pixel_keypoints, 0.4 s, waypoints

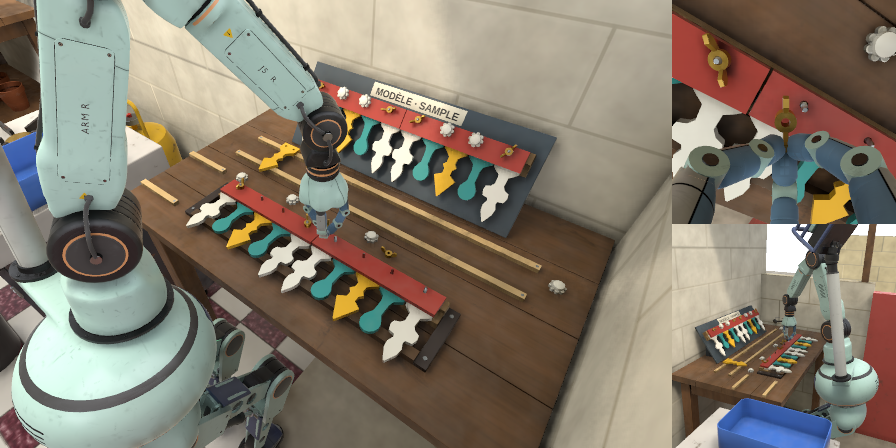R -22 11 809, 1 70 71, 79 43 -43, 0, tips 0 -7 146, 8 6 146, -4 3 146. Base. Camera 676, -2 -70 -71

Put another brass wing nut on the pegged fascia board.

R490445497488506501495512501t500509495i490491493m505497497 B500500500
